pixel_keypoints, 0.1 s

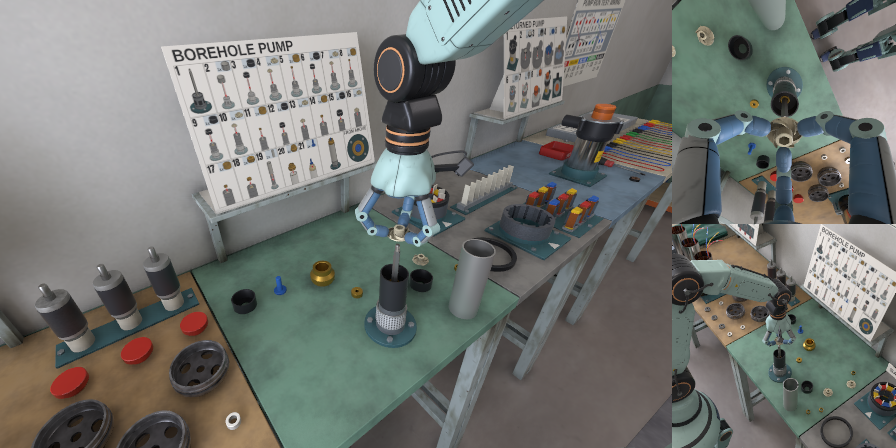R 103 18 536, 3 83 55, -43 51 -75, 33, tips 0 -25 132, 21 12 132, -21 12 132. Base. Camera 1336, -3 -84 -55

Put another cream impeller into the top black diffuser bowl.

R565432520563519508556538530t500504498i494497497m506497497 B500500500
